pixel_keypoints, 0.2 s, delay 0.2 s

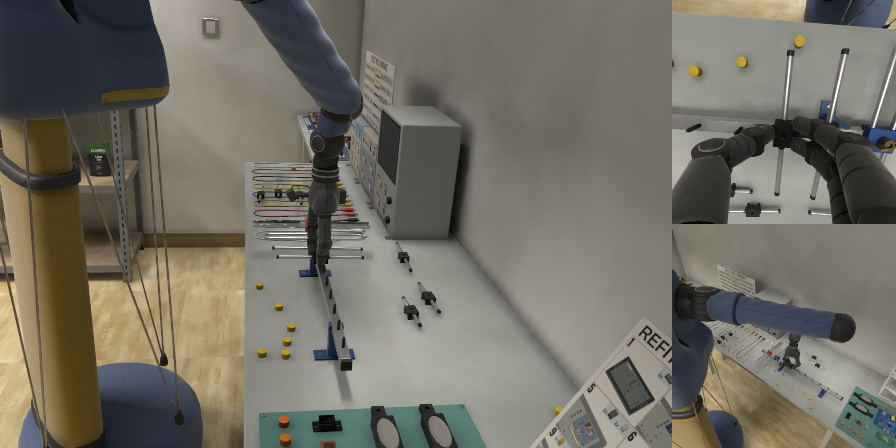R -37 66 1403, -7 93 35, -15 -36 92, 19, tips 0 -23 177, 15 20 178, -15 18 178. Base. Camera 676, 6 -93 -37

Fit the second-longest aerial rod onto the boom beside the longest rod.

R486468499484548495482534503t500493500i500507500m500509500 B500500500
